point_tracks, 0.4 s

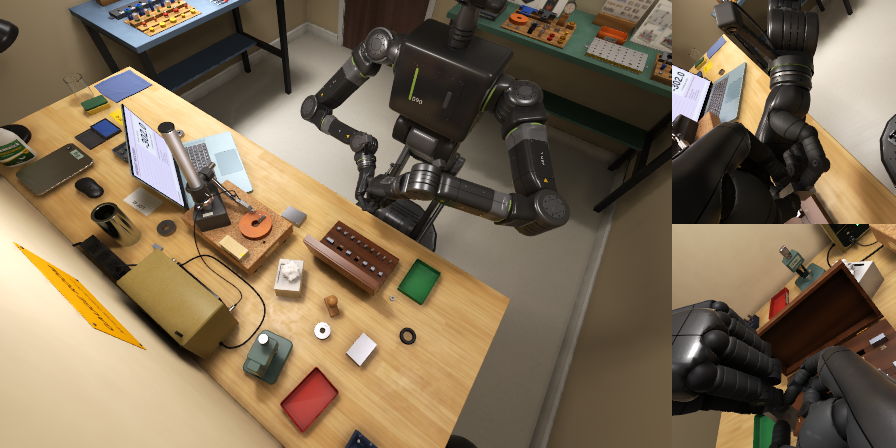R 142 -51 954, 67 72 -19, -74 66 -10, 8, tips 16 30 107, 18 61 109, 7 45 67, -10 42 59, -22 41 54. L 136 -65 936, -3 54 84, 68 63 -38, 0, tips 15 -37 124, 16 -56 125, 6 -44 71, -10 -40 63, -21 -39 56. Base. Camera 1712, 4 -54 -84
0: (355.1, 178.8, 0.976)
1: (385.1, 203.2, 0.955)
2: (378.5, 209.2, 0.953)
3: (0.016, 0.030, 0.107)
4: (0.018, 0.061, 0.109)
5: (0.007, 0.045, 0.067)
6: (-0.010, 0.042, 0.059)
7: (-0.022, 0.041, 0.054)
10: (387.5, 174.1, 0.835)
11: (383.0, 203.1, 0.932)
12: (378.1, 199.1, 0.940)
13: (0.015, -0.037, 0.124)
14: (0.016, -0.056, 0.125)
15: (0.006, -0.044, 0.071)
16: (-0.010, -0.040, 0.063)
17: (-0.021, -0.039, 0.056)
base: (0.000, 0.000, 0.000)

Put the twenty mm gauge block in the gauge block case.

0: (355.0, 178.5, 0.975)
1: (385.2, 202.9, 0.956)
2: (378.2, 209.3, 0.953)
3: (0.016, 0.028, 0.107)
4: (0.018, 0.063, 0.109)
7: (-0.021, 0.041, 0.054)
13: (0.016, -0.046, 0.120)
14: (0.018, -0.044, 0.121)
15: (0.006, -0.044, 0.067)
16: (-0.010, -0.040, 0.059)
17: (-0.021, -0.039, 0.054)
